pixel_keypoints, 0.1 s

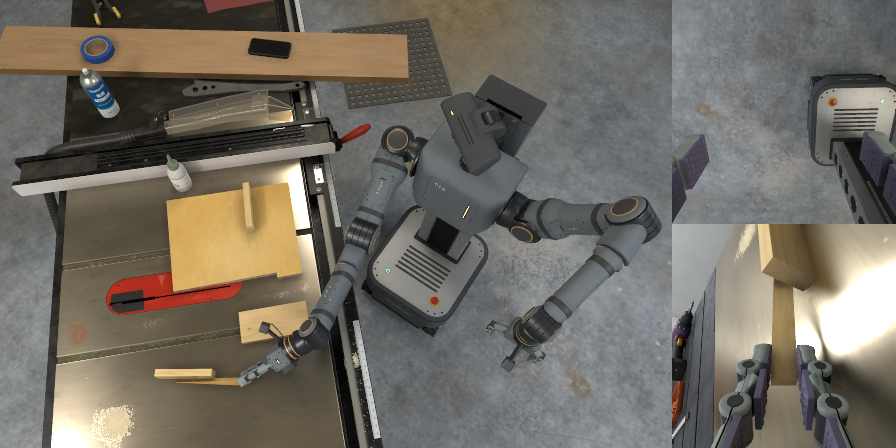R -242 411 1377, -81 55 20, 12 -17 98, 18. L 447 314 1324, 0 42 91, -81 -53 24, 106. Camera 1460, 0 -42 -91

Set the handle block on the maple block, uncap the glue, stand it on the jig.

R448690497411724506415715499 L686664500649658500692701500
